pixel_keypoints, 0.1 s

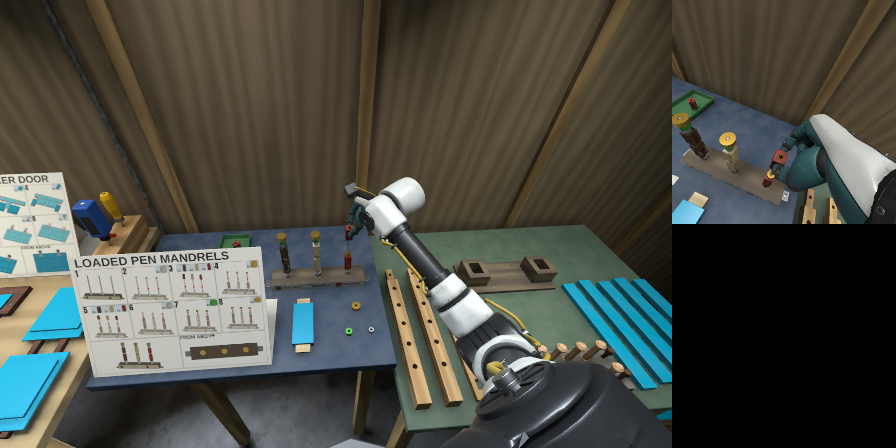R 40 15 803, -37 71 59, -8 -66 74, 5, tips 15 33 124, 17 61 125, 7 45 63, -10 43 56, -22 42 51. Base. Head -33 41. Camera 1557, 0 -75 -66

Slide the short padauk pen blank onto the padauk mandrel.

R534454502514510506513503498t502514496i502483494m500500500r500500500l501499500 B500500500
